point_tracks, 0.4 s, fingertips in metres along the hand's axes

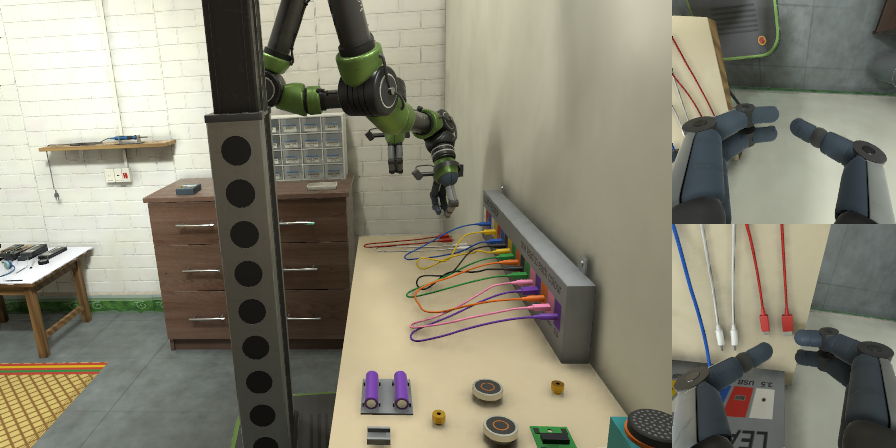R 285 -22 1361, 5 96 27, -14 -26 95, 21, tips 0 -20 130, 12 19 131, -12 18 130. L 177 -148 1516, 7 96 26, 14 -26 95, 11, tips 0 15 129, 12 -13 130, -12 -14 130. Base. Camera 1225, -5 -96 -27
0: (444.3, 169.4, 1.328)
1: (446.8, 216.7, 1.341)
2: (441.4, 212.8, 1.380)
3 thumb: (0.000, -0.020, 0.130)
4 index: (0.012, 0.019, 0.131)
5 middle: (-0.012, 0.018, 0.130)
10: (393.9, 130.7, 1.486)
11: (395.7, 171.4, 1.531)
12: (395.4, 173.2, 1.502)
13 thumb: (0.000, 0.015, 0.129)
14 index: (0.012, -0.013, 0.130)
15 middle: (-0.012, -0.014, 0.130)
base: (0.000, 0.000, 0.000)

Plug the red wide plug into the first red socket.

0: (443.7, 171.1, 1.335)
1: (446.0, 218.3, 1.346)
2: (441.0, 214.5, 1.386)
3 thumb: (0.000, -0.020, 0.129)
10: (394.0, 130.8, 1.485)
11: (395.8, 171.5, 1.531)
12: (395.5, 173.2, 1.501)
14 index: (0.012, -0.014, 0.130)
